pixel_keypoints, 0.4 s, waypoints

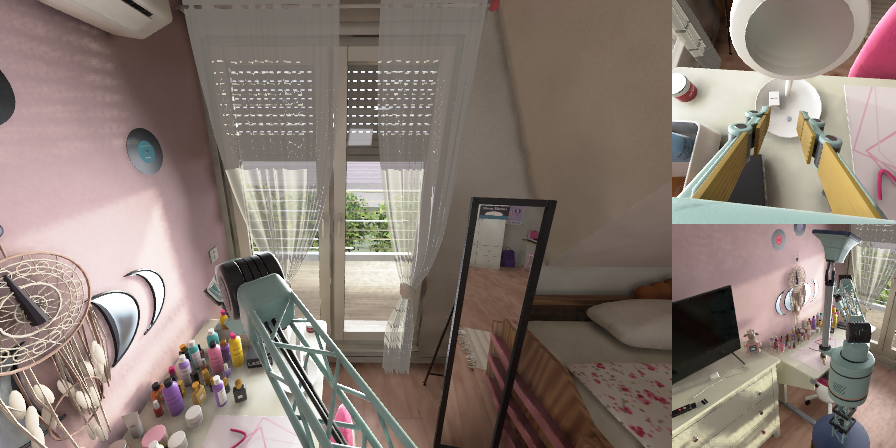R -247 515 1001, 56 78 27, -8 38 -92, 44. Base. Camera 978, 0 -94 -34

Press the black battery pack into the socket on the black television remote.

R420640427440665430424693402 B499500500
